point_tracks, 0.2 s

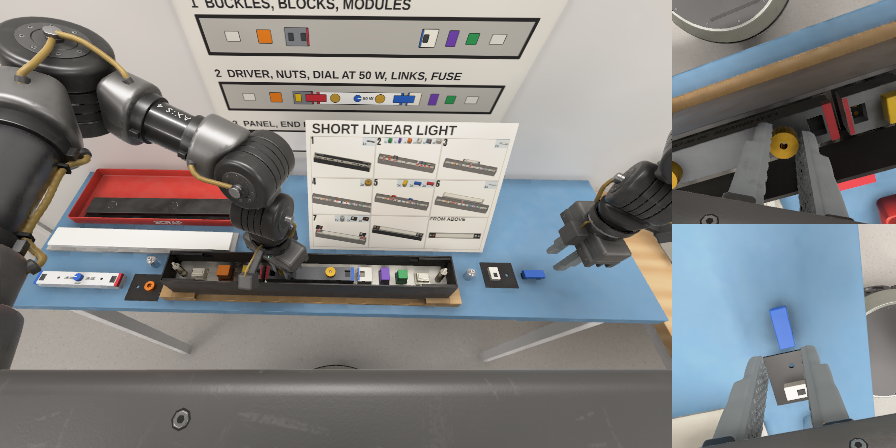R 453 68 599, 0 54 84, -2 84 -54, 27. L -110 95 613, -1 54 84, -84 -46 29, 20. Base. Head 0 57. Camera 1495, 0 -54 -84
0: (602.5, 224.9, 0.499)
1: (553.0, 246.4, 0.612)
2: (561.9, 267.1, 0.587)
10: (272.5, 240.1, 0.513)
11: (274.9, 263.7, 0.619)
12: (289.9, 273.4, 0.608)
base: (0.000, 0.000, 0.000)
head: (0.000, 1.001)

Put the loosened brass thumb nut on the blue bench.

0: (602.3, 224.8, 0.499)
1: (552.9, 246.3, 0.613)
2: (561.8, 267.0, 0.587)
10: (271.6, 238.7, 0.511)
11: (276.5, 263.9, 0.616)
12: (288.0, 271.0, 0.607)
